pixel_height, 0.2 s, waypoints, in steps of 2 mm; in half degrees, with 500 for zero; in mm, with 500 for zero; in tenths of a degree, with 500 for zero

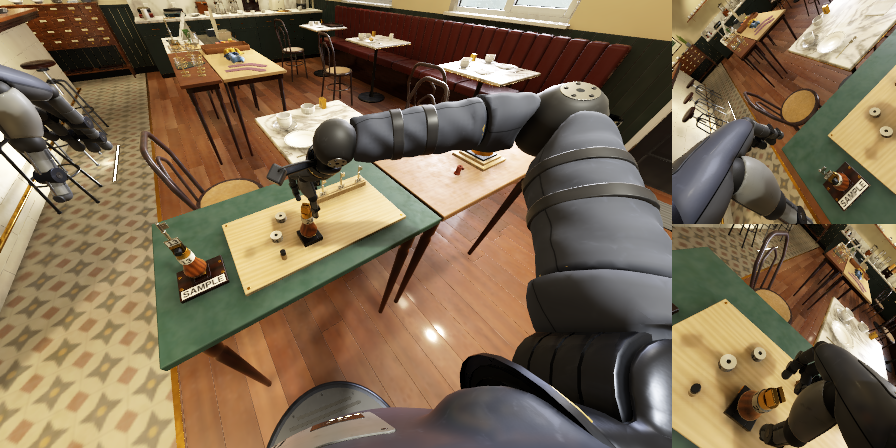R -76 373 408, 1 100 0, -62 0 79, 42, tips 15 4 125, 15 80 126, 6 44 75, -10 40 66, -21 39 59. L -332 164 255, 0 100 0, 30 0 -95, 96, tips 15 12 123, 21 -106 124, 4 -106 125, -13 -107 122, -28 -104 102. Base. Camera 1338, 0 74 67, 100 0 0

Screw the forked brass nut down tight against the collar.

R304202482500459501491t500509500i500495500m500500500r500500500l500500500 L080163587500500500500 B500500500
